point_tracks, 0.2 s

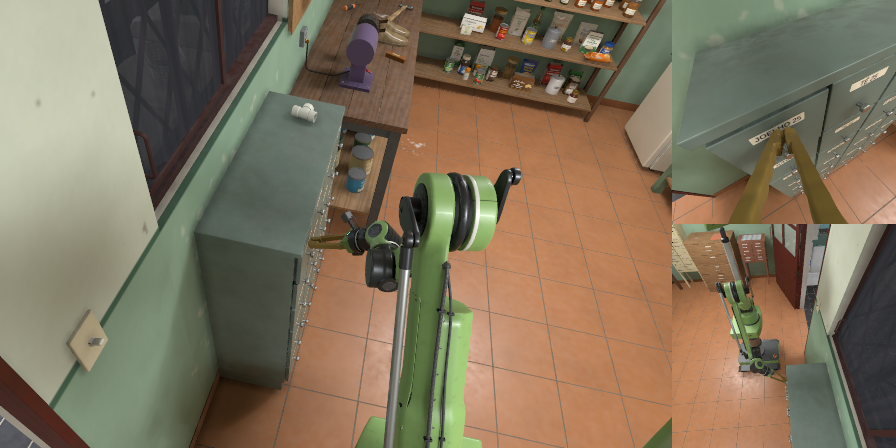R -65 57 1361, -75 7 65, 49 -61 62, 0. Camera 1151, 12 -66 -74
0: (343.7, 239.9, 1.282)
1: (312.0, 243.7, 1.354)
2: (315.3, 239.6, 1.367)

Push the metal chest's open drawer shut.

0: (341.2, 239.4, 1.282)
1: (309.4, 243.3, 1.354)
2: (312.9, 239.0, 1.367)
